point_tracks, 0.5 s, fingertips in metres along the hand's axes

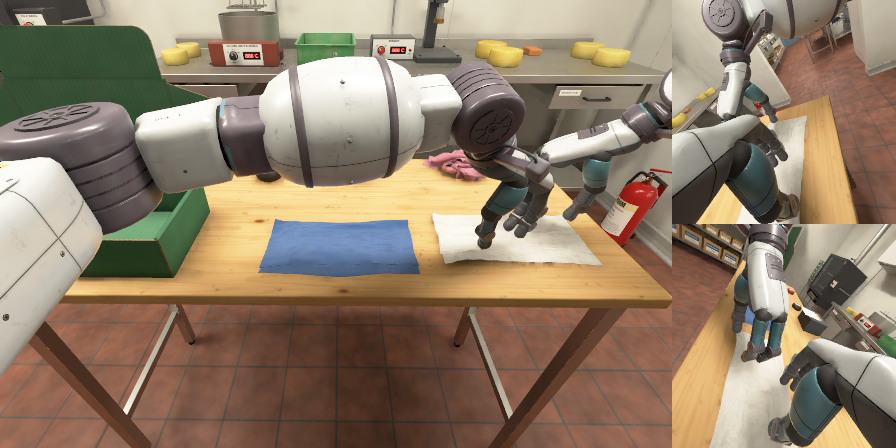R 400 -35 620, -1 79 61, -89 -29 36, 56, tips 21 20 153, 30 96 155, 5 96 154. L 284 14 559, 0 79 61, -89 28 -36, 56, tips 21 -20 153, 30 -96 155, 6 -96 154. Base. Head 0 37. Camera 413, 0 -80 -60
0: (575.8, 145.0, 0.547)
1: (569.8, 210.1, 0.606)
2: (524.6, 199.2, 0.634)
3 thumb: (0.021, 0.020, 0.153)
4 index: (0.030, 0.096, 0.155)
5 middle: (0.005, 0.096, 0.154)
10: (526.6, 168.5, 0.486)
11: (485.5, 237.9, 0.546)
12: (517.0, 225.2, 0.573)
13 thumb: (0.021, -0.020, 0.153)
14 index: (0.030, -0.096, 0.155)
15 middle: (0.006, -0.096, 0.154)
base: (0.000, 0.000, 0.000)
head: (-0.001, 0.650)

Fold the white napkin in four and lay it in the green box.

0: (548.2, 142.9, 0.566)
1: (544.3, 203.2, 0.633)
2: (502.6, 198.7, 0.645)
3 thumb: (0.021, 0.019, 0.154)
4 index: (0.029, 0.097, 0.155)
5 middle: (0.005, 0.097, 0.155)
10: (543.1, 168.5, 0.499)
11: (496.7, 232.6, 0.566)
12: (535.7, 227.4, 0.577)
15 middle: (0.006, -0.097, 0.154)
